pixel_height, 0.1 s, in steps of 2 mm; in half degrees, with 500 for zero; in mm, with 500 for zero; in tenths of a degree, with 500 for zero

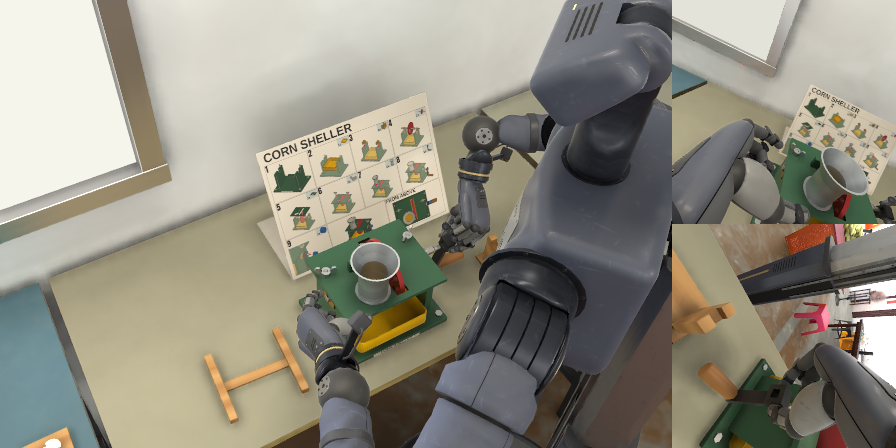R 235 1137 930, -55 83 -12, 46 18 -87, 10, tips 16 29 124, 16 63 125, 7 45 63, -11 43 56, -22 42 51. L 17 1029 699, 44 50 75, 86 1 -51, 54, tips 14 0 125, 15 -94 126, 6 -44 74, -10 -41 66, -21 -39 60. Base. Camera 2071, 1 76 65, 100 -1 0

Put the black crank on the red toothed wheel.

R447241467503498495490t502528489i505472488m500499500r500500500l500500500 L341306521500500500501t500500500i500500500m500500500r500500500l500500500 B500500500
